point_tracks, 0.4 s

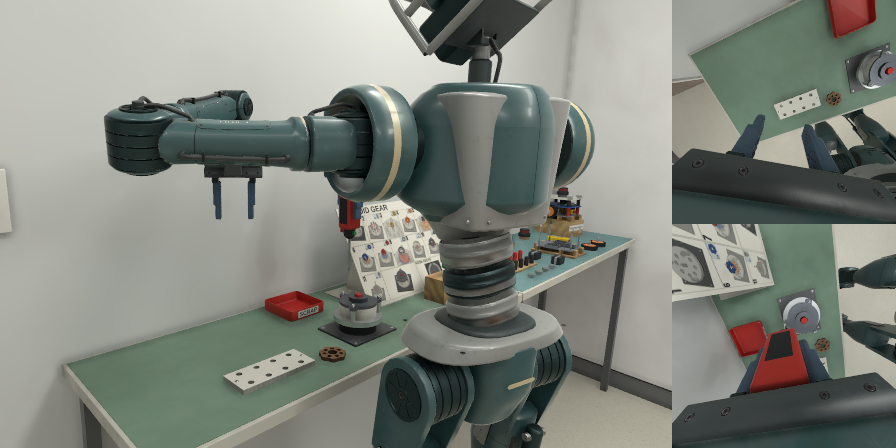R 35 -28 1216, -1 98 20, 67 16 -73, 42. L -204 -23 981, -2 98 20, 99 -1 17, 52. Base. Camera 503, 2 -98 -20
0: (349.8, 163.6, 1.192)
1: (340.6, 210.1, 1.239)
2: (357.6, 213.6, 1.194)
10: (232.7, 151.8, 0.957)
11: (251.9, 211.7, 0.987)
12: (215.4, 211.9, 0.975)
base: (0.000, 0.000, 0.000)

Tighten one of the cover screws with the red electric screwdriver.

0: (345.1, 178.4, 1.187)
1: (337.1, 224.8, 1.229)
2: (351.3, 228.2, 1.192)
10: (232.8, 151.7, 0.957)
11: (252.1, 211.6, 0.987)
12: (215.6, 211.8, 0.975)
